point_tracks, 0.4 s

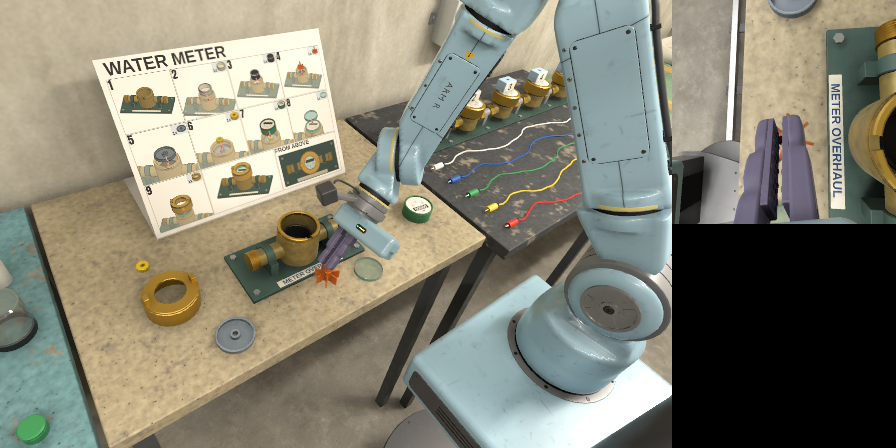R -12 53 661, -58 81 9, -71 -56 44, 4. Camera 579, 11 -71 -69
0: (372.6, 194.5, 0.649)
1: (332.8, 261.8, 0.655)
2: (322.1, 252.7, 0.666)

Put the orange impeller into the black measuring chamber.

0: (376.9, 160.7, 0.615)
1: (326.0, 225.2, 0.629)
2: (318.8, 216.9, 0.639)
